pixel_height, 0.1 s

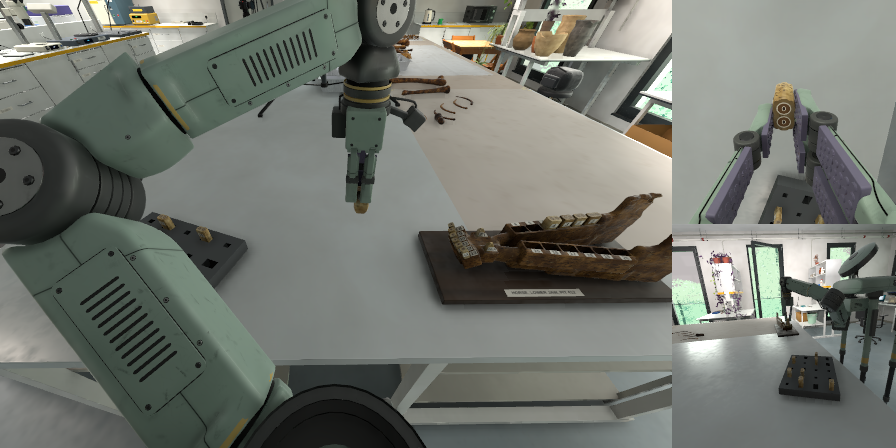R 41 257 368, -1 100 0, -6 0 -100, 16. Base. Head -1 43. Camera 451, 0 68 73, 100 0 0

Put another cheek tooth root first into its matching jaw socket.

R391187195500496499494
